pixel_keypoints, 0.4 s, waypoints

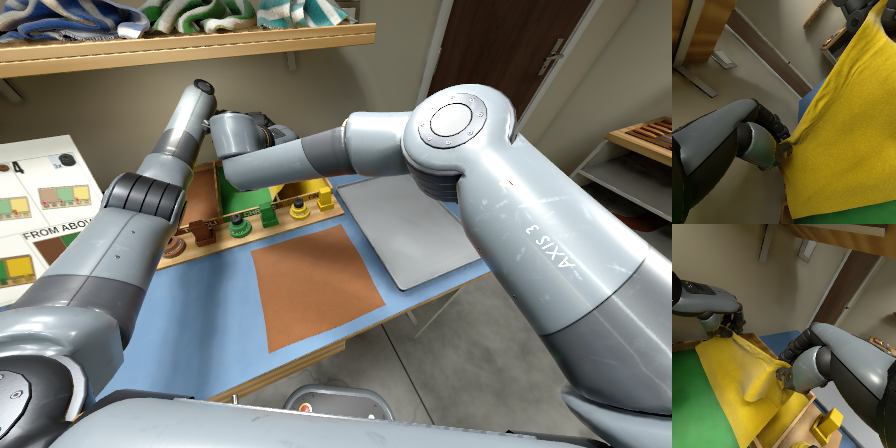R -149 -184 615, -8 31 95, 57 -76 30, 0, tips 18 45 121, 24 58 125, 6 52 123, -14 43 57. L -217 -274 752, 30 32 90, -76 65 3, 0, tips 19 -46 120, 25 -61 125, 6 -60 125, -13 -54 121. Base. Head 5 49. Camera 1297, 0 -66 -75

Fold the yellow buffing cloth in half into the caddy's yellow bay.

R446357533451406526455400526t504528485i498478490m500487492r500500500 L419343523438385520442379520t503474485i498523490m500511495r500499500
